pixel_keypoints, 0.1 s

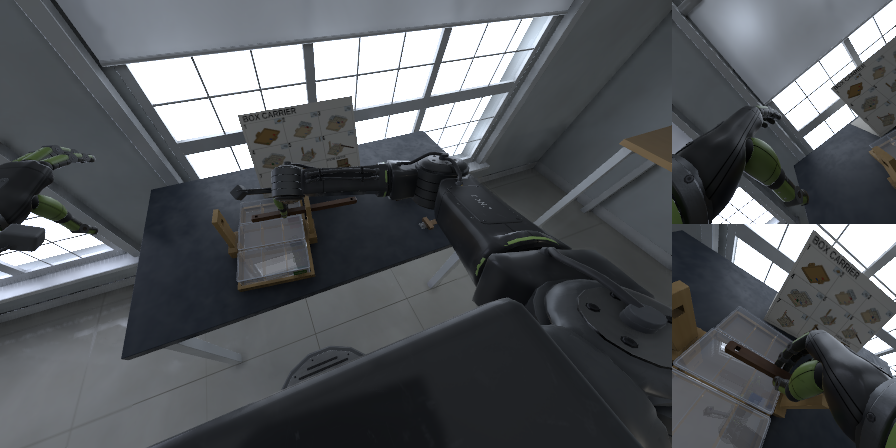R -155 -40 664, -9 61 78, -25 -78 58, 11, tips 15 32 124, 24 58 125, 6 58 125, -10 40 61, -21 40 55. L -459 -55 416, -7 3 100, 11 99 -2, 96, tips 15 20 118, 21 -114 120, 4 -114 121, -13 -115 117, -28 -112 97. Base. Camera 660, 0 -59 -81

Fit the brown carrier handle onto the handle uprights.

R432433494438483500437476491t502520493i499490497m499490495r500500498l500499499 L162432501t500500501i500500500m500500500l500499499 B500500500
